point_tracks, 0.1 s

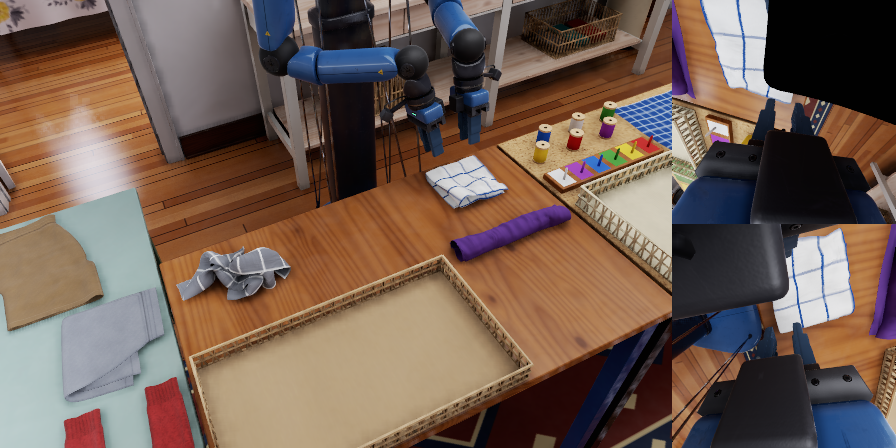R 238 -186 1292, 32 75 58, 38 45 -81, 26. L 333 -218 1319, 15 84 53, -38 -44 81, 26. Base. Camera 872, -7 -71 -70
0: (421.2, 103.4, 1.223)
1: (427.7, 143.6, 1.311)
2: (437.6, 149.9, 1.274)
10: (467.7, 88.5, 1.256)
11: (463.3, 132.5, 1.338)
12: (474.1, 138.2, 1.300)
base: (0.000, 0.000, 0.000)

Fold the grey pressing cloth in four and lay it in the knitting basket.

0: (421.5, 103.2, 1.221)
1: (427.5, 143.2, 1.310)
2: (437.6, 149.7, 1.273)
10: (467.9, 88.1, 1.254)
11: (463.4, 131.9, 1.337)
12: (474.3, 137.7, 1.299)
